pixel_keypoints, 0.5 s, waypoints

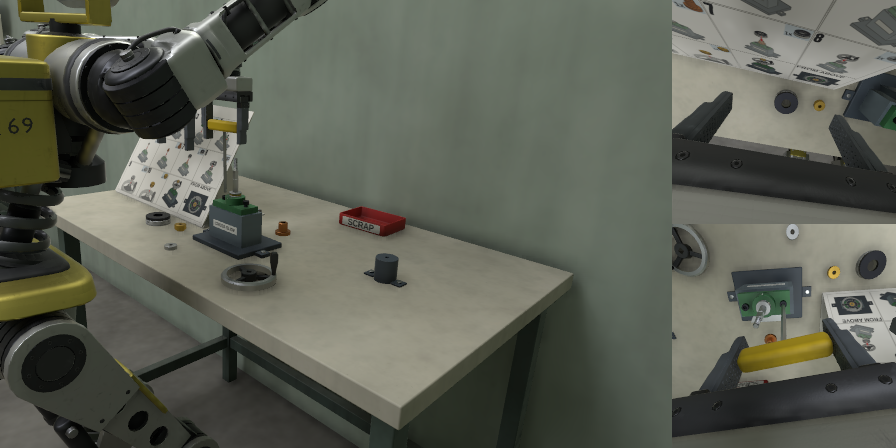R -232 -184 1073, -6 95 29, -85 -21 49, 83. L -384 -196 1229, -6 95 30, 75 24 -62, 110. Base. Camera 388, 6 -95 -30

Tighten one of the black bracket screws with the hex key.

R388278497409367543366368453 L338299500356382498324371502 B499500500
